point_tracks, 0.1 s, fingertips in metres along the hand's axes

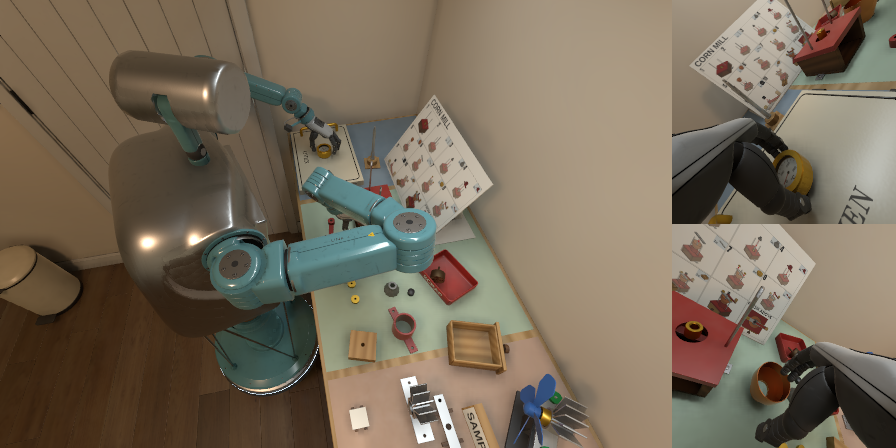R 73 25 914, 4 59 81, 98 15 -15, 72, tips 15 3 124, 21 90 125, 4 90 126. L -46 -291 1241, 3 58 81, -99 -12 12, 66, tips 15 -6 125, 21 -87 126, 4 -87 126. Base. Camera 1666, -4 -59 -81
0: (361.8, 205.4, 0.817)
1: (344.8, 229.2, 0.921)
2: (376.3, 234.2, 0.907)
3 thumb: (0.015, 0.003, 0.124)
4 index: (0.021, 0.090, 0.125)
5 middle: (0.004, 0.090, 0.126)
10: (321.3, 122.9, 1.143)
11: (312.6, 147.6, 1.246)
12: (334.1, 149.6, 1.235)
13 thumb: (0.015, -0.006, 0.125)
14 index: (0.021, -0.087, 0.126)
15 middle: (0.004, -0.087, 0.126)
base: (0.000, 0.000, 0.000)

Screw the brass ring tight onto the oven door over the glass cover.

0: (361.8, 205.3, 0.817)
1: (344.8, 229.2, 0.921)
2: (376.2, 234.2, 0.907)
10: (321.2, 122.8, 1.143)
11: (312.4, 149.6, 1.239)
12: (334.2, 147.6, 1.242)
13 thumb: (0.015, -0.007, 0.125)
